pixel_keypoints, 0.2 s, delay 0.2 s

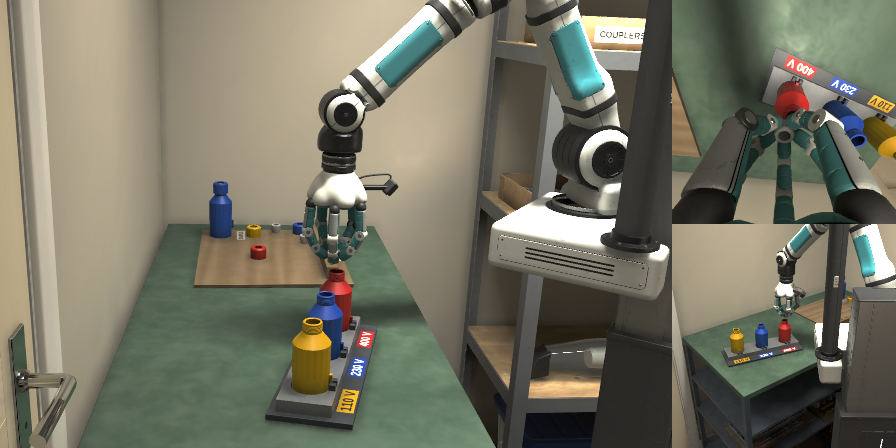R -3 49 1324, -5 96 28, -65 18 -74, 20, tips 0 -17 146, 17 -6 146, 11 15 146, -11 15 146, -17 -5 146. Base. Camera 581, 4 -96 -27

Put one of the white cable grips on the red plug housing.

R503449492504545488496549496t500515492i480508487m487483487r513482487l521507486 B500500500
